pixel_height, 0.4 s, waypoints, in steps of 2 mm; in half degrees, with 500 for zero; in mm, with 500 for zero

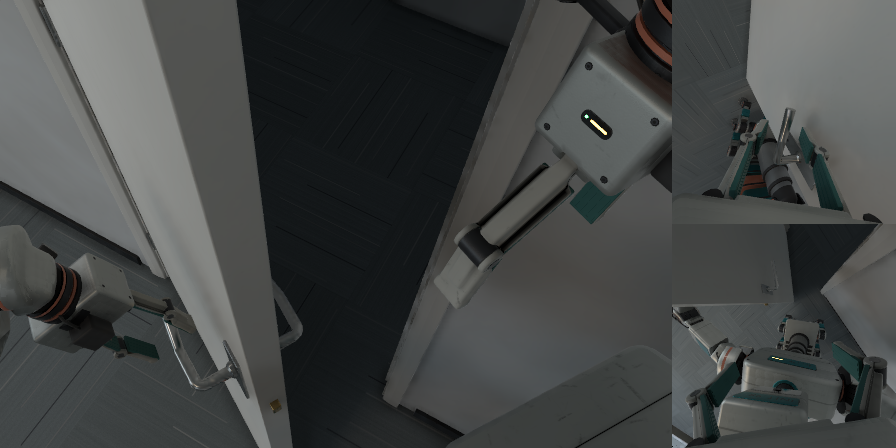R 153 390 212, -19 98 -11, 79 21 57, 144. L -202 786 284, 45 89 7, 77 -42 48, 55. Camera 1824, 3 86 51, 100 -4 0

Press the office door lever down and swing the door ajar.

R521249717500500500501 L117334555500499500500
